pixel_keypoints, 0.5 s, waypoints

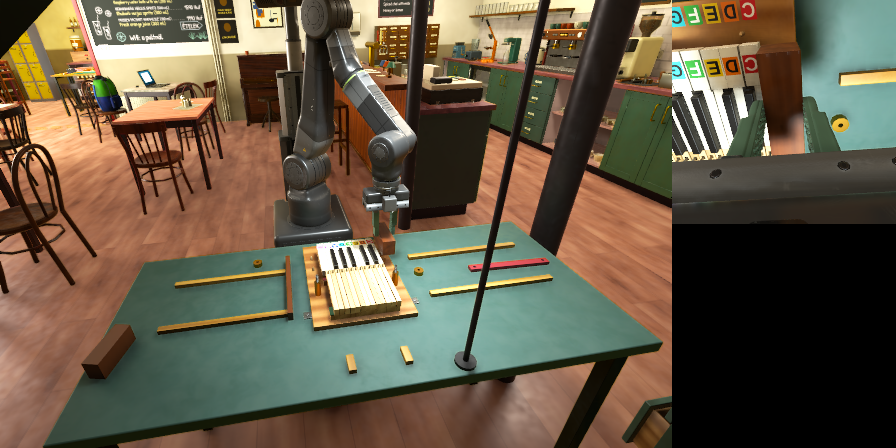R 129 17 935, 3 87 49, 99 -10 13, 33. Base. Camera 1323, -3 -87 -49

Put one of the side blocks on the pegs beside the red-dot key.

R548455508543515510550514505 B500500500
